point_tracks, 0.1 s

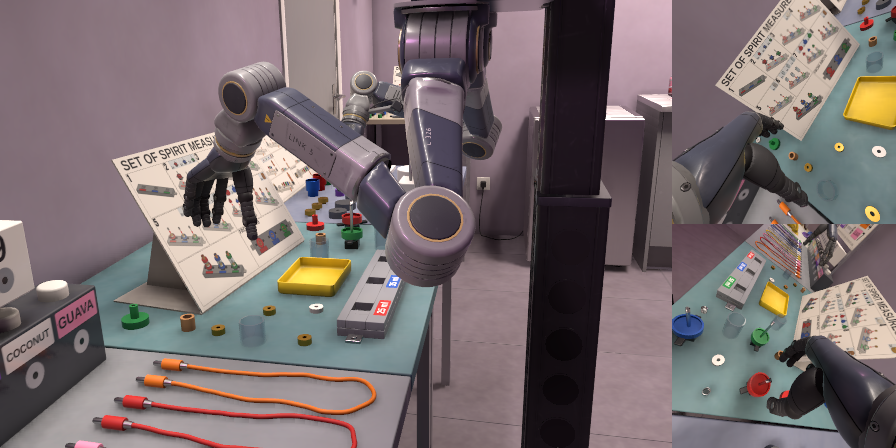R 33 -99 1481, 4 96 29, -47 27 -84, 58, tips 15 11 125, 24 84 125, 6 84 125, -10 40 66, -21 39 60. L -161 1 966, 4 96 28, 64 19 -75, 96, tips 15 12 123, 21 -106 124, 4 -106 125, -13 -107 122, -28 -104 102. Base. Camera 447, -4 -96 -28
0: (347.6, 130.4, 1.447)
1: (356.4, 177.8, 1.514)
2: (341.4, 184.8, 1.449)
3: (0.015, 0.011, 0.125)
4: (0.024, 0.084, 0.125)
5: (0.006, 0.084, 0.125)
6: (-0.010, 0.040, 0.066)
7: (-0.021, 0.039, 0.060)
10: (223.6, 146.4, 0.933)
11: (250.7, 231.4, 0.923)
12: (212.0, 216.7, 1.010)
13: (0.015, 0.012, 0.123)
14: (0.021, -0.106, 0.124)
15: (0.004, -0.106, 0.125)
16: (-0.013, -0.107, 0.122)
17: (-0.028, -0.104, 0.102)
base: (0.000, 0.000, 0.000)

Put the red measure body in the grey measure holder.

0: (347.8, 135.9, 1.444)
1: (355.6, 183.1, 1.513)
2: (342.7, 190.5, 1.443)
3: (0.015, 0.009, 0.125)
6: (-0.010, 0.040, 0.065)
10: (223.7, 146.3, 0.933)
11: (250.8, 231.3, 0.923)
12: (212.1, 216.6, 1.010)
